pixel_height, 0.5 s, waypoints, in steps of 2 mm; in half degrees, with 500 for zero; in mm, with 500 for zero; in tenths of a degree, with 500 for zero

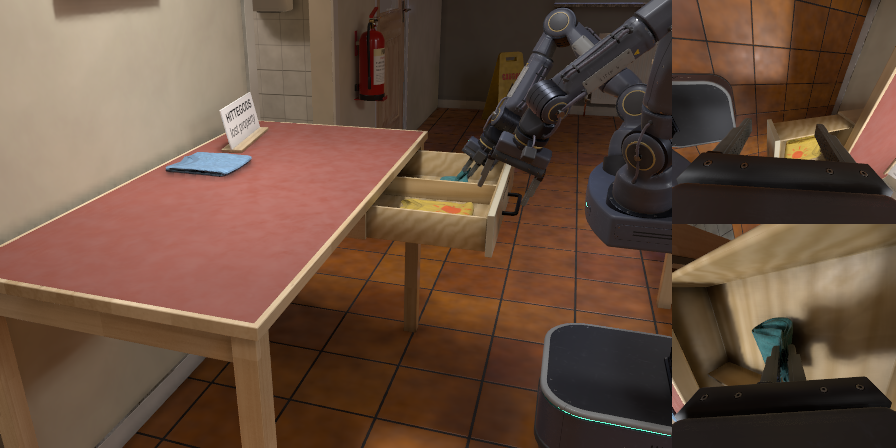R 397 652 1938, -50 85 18, 80 53 -28, 9. L 358 474 1310, -26 92 28, -88 -34 32, 90. Base. Camera 1364, -1 38 92, 100 2 0

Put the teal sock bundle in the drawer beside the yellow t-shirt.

R467178353493501480533 L503189445 B499500500
